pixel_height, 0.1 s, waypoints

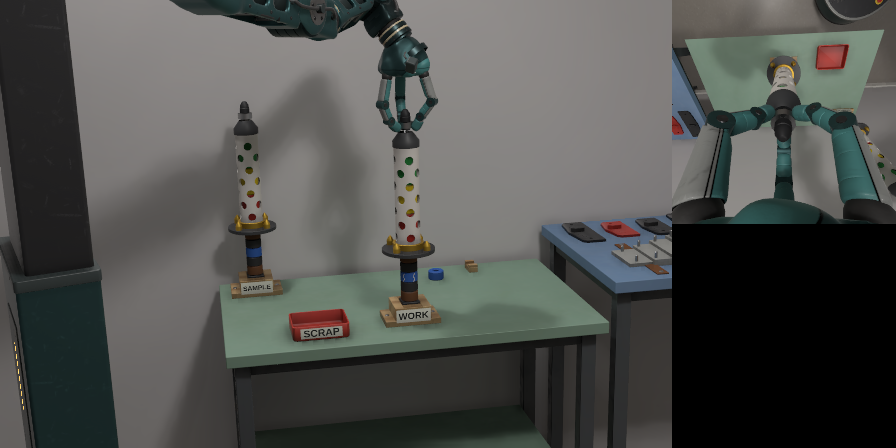R 117 327 1909, 0 100 0, -91 0 41, 24, tips 0 -21 151, 17 10 151, -17 10 151. Base. Camera 721, -1 26 96, 100 4 0

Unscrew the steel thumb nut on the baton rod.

R403122394500489500484t500512495i484491491m516491491 B500500500
